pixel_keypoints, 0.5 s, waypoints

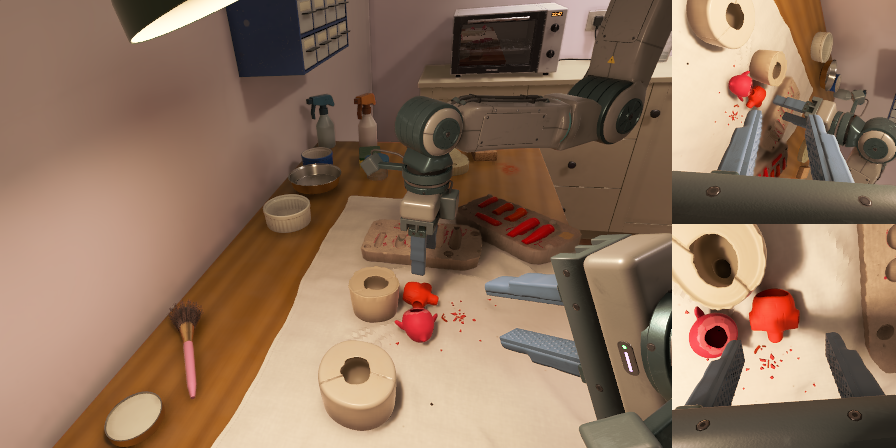R 141 47 650, 9 85 51, 41 -50 76, 64. L 141 72 324, -34 7 94, -29 -95 -4, 34. Camera 481, -8 -85 -51

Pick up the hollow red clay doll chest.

R584511551575626550589579543 L844680499
